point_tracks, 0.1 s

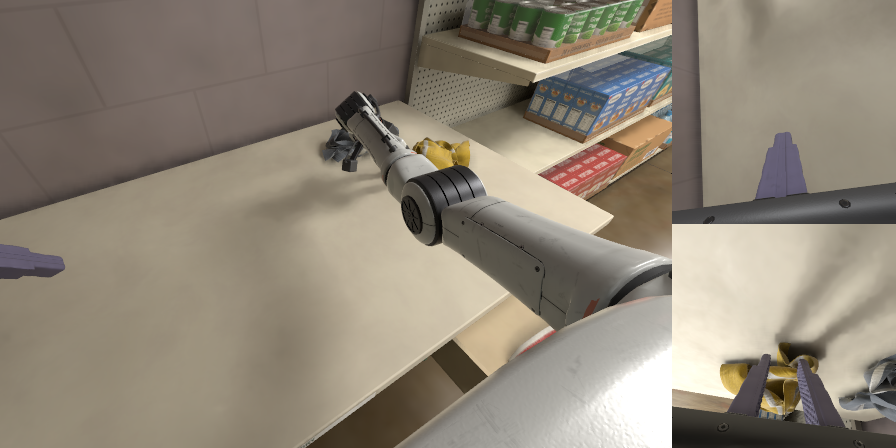R 161 -144 833, 49 26 84, -66 -52 54, 38. L -383 56 434, 9 23 97, 49 84 -24, 0. Base. Head -32 44. Camera 1331, 0 -72 -70
0: (380.9, 145.4, 0.733)
1: (406.9, 171.8, 0.818)
2: (389.8, 162.1, 0.849)
10: (-69.9, 252.9, 0.318)
11: (49.3, 271.8, 0.432)
12: (45.1, 258.7, 0.437)
base: (0.000, 0.000, 0.000)
head: (-0.559, 0.769)

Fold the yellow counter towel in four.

0: (383.1, 148.0, 0.745)
1: (408.4, 173.7, 0.830)
2: (391.4, 164.0, 0.861)
10: (-69.8, 252.8, 0.318)
11: (49.3, 271.8, 0.432)
12: (45.2, 258.6, 0.437)
head: (-0.556, 0.769)
